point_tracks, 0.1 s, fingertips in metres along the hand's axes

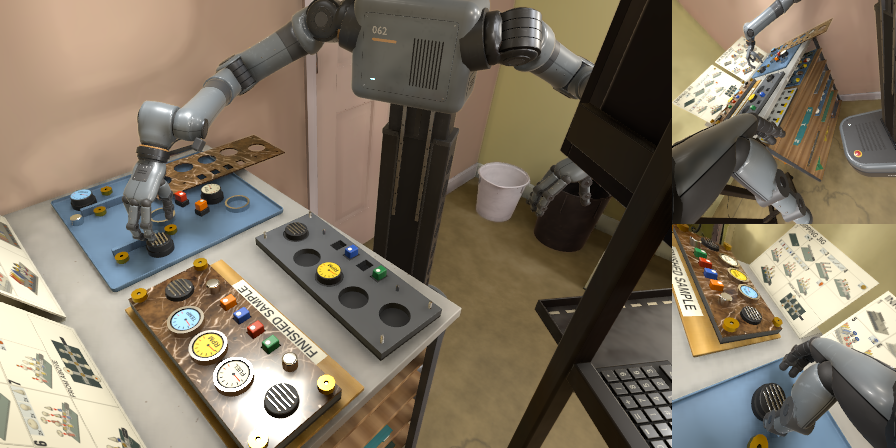R -385 1 952, -1 80 60, -27 57 -77, 63, tips 17 7 123, 27 86 124, 6 86 124, -13 40 66. L 488 -49 963, -1 80 60, 100 -4 7, 96, tips 17 13 122, 29 -106 123, 6 -107 125, -18 -107 121. Base. Camera 1533, 1 -80 -60
0: (143.3, 175.4, 0.881)
1: (167.8, 212.9, 0.984)
2: (145.4, 234.8, 0.920)
3 thumb: (0.017, 0.007, 0.123)
4 index: (0.027, 0.086, 0.124)
5 middle: (0.006, 0.086, 0.124)
6 ring: (-0.013, 0.040, 0.066)
10: (577.2, 151.1, 0.891)
11: (584.0, 199.5, 0.967)
12: (532.9, 201.5, 0.959)
13 thumb: (0.017, 0.013, 0.122)
14 index: (0.029, -0.106, 0.123)
15 middle: (0.006, -0.107, 0.125)
16 ring: (-0.018, -0.107, 0.121)
base: (0.000, 0.000, 0.000)

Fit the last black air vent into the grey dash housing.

0: (142.0, 180.5, 0.888)
1: (166.7, 217.1, 0.992)
2: (143.3, 239.1, 0.928)
5 middle: (0.006, 0.086, 0.125)
10: (577.3, 151.2, 0.891)
11: (584.0, 199.6, 0.967)
12: (533.0, 201.6, 0.959)
